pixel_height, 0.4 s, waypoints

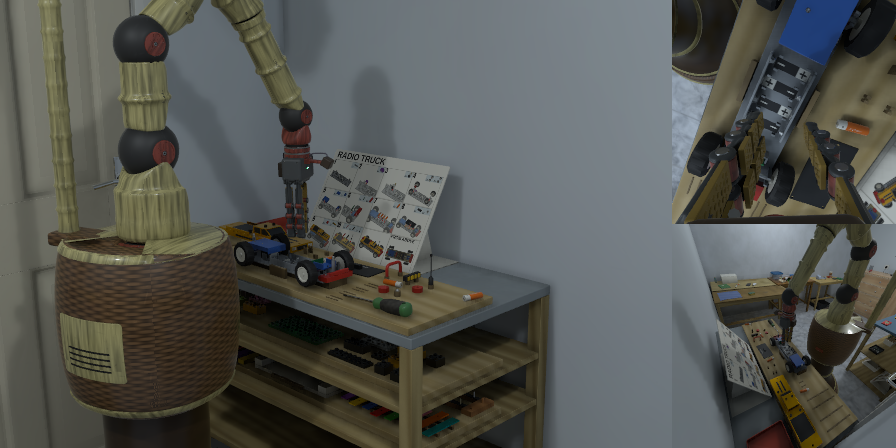R -97 561 2197, 2 100 -2, 32 1 95, 40. Camera 697, 0 25 97, 100 1 0

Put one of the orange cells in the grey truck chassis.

R268218128500444502483
